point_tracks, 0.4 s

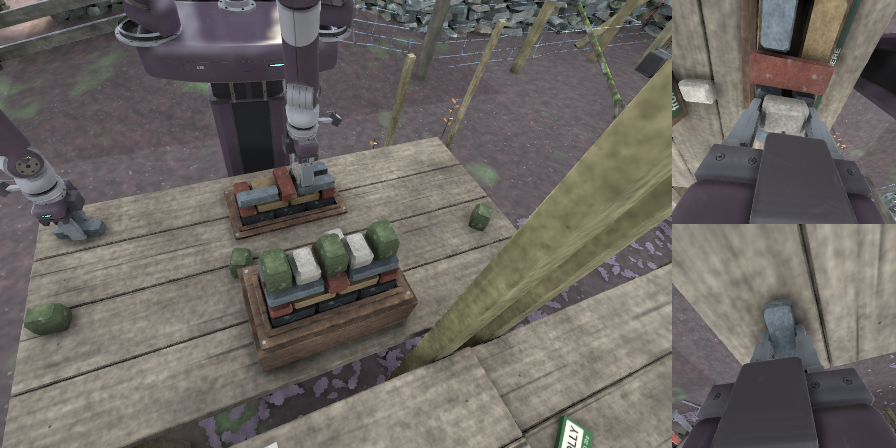R -623 10 804, -8 61 79, 19 79 -58, 33. L -87 -136 854, -8 60 79, -35 -76 54, 63. Base. Camera 1513, 8 -61 -79
0: (49.4, 194.0, 0.709)
1: (81.8, 218.7, 0.820)
2: (76.2, 236.0, 0.789)
10: (301.6, 132.4, 0.759)
11: (296.8, 159.8, 0.877)
12: (306.3, 181.7, 0.832)
base: (0.000, 0.000, 0.000)

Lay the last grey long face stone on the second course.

0: (50.9, 185.3, 0.695)
1: (83.1, 213.3, 0.803)
2: (78.6, 227.4, 0.778)
10: (301.9, 123.3, 0.737)
11: (296.7, 152.8, 0.855)
12: (307.2, 174.6, 0.810)
